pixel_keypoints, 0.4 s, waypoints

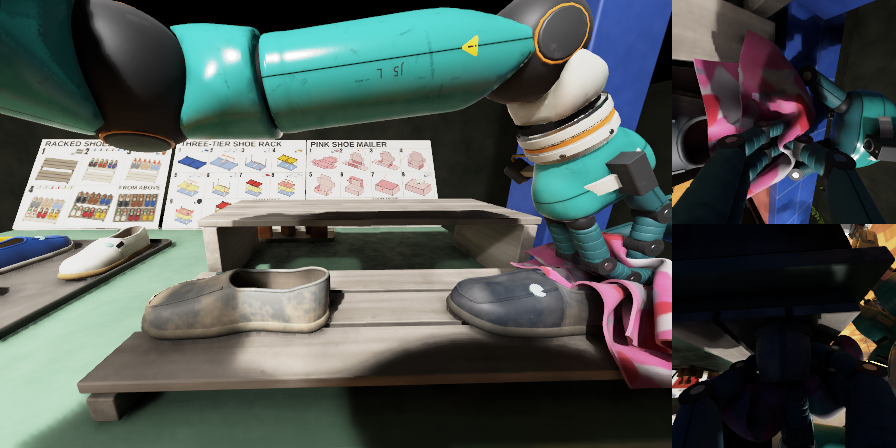R 289 69 259, -75 65 16, 2 26 -97, 47, tips 0 -32 145, 12 33 146, -12 32 146. L 295 40 241, 63 74 23, 77 -62 -13, 0, tips 0 7 146, 12 -5 147, -12 -3 147. Base. Head 0 15. Camera 203, 0 -97 -26

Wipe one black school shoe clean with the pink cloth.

R866485500741576476794615531t500524492i500479495m500480495 L720410489768555498748571497t500473484i500519490m500522488 B500500500
